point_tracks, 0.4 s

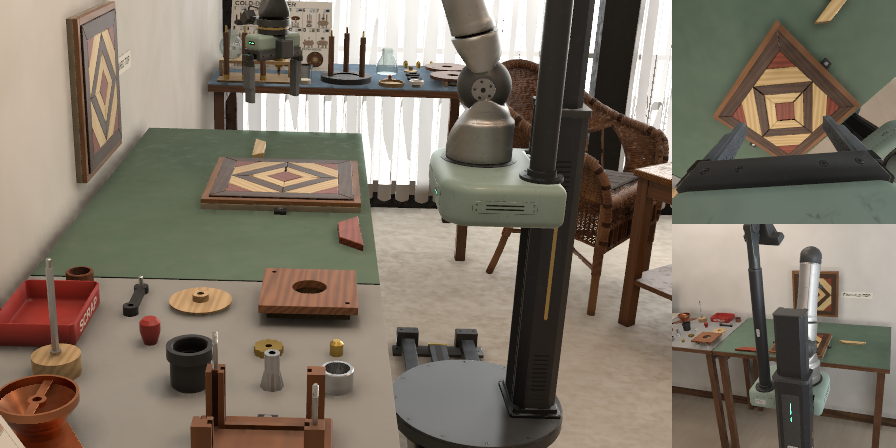R -129 -268 1899, -3 94 33, 70 -21 68, 110. Base. Camera 569, 3 -94 -33
0: (272.3, 33.0, 1.860)
1: (247.5, 96.1, 1.856)
2: (295.1, 88.6, 1.943)
base: (0.000, 0.000, 0.000)

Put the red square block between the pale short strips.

0: (265.0, 13.7, 1.862)
1: (240.5, 76.9, 1.858)
2: (288.3, 70.0, 1.946)
